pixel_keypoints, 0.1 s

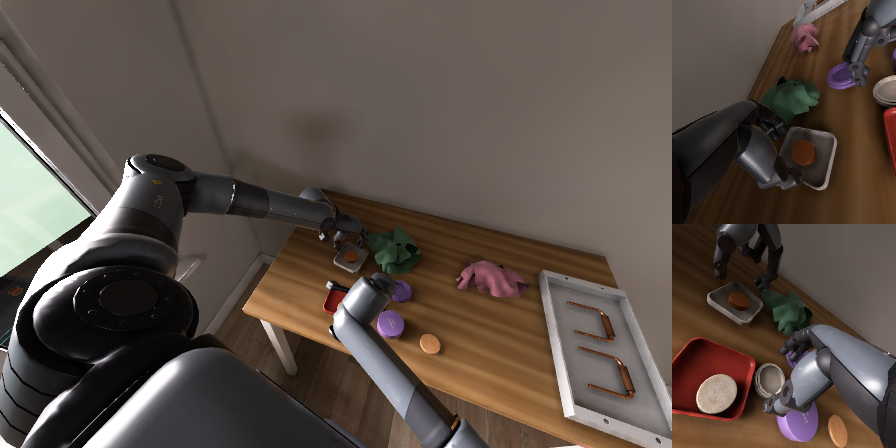R 107 211 722, 0 68 73, 56 -61 57, 71, tips 17 3 124, 28 91 125, 6 91 125, -13 40 67. L 44 69 837, -1 69 73, -95 21 -21, 60, tips 17 -8 124, 27 -85 125, 6 -85 125, -13 -40 66. Camera 720, 0 -69 -73

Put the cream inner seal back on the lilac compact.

R541582521528636515544595521t500500500i500500501m500500500r500500500 L515492500502533501523527499t500500500i500500500r500500500
